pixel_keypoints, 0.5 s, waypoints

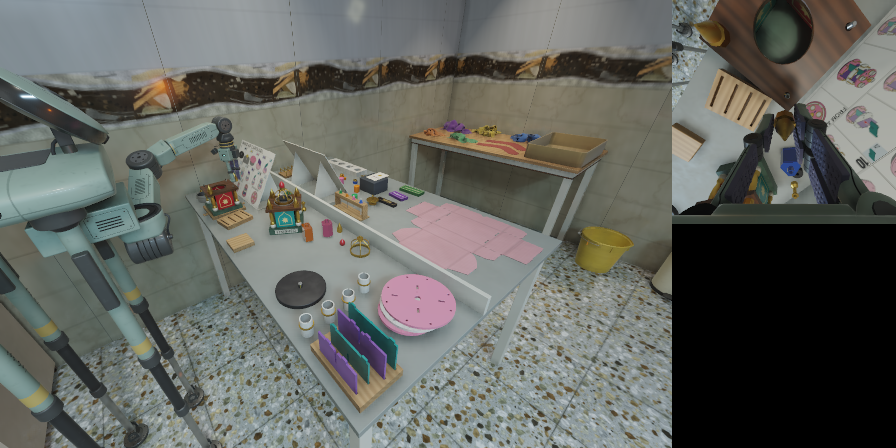R -497 -230 1371, 5 86 51, 20 -50 84, 23. Base. Camera 663, -4 -86 -51

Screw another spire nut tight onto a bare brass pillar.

R389392506395430511394427501 B500500500
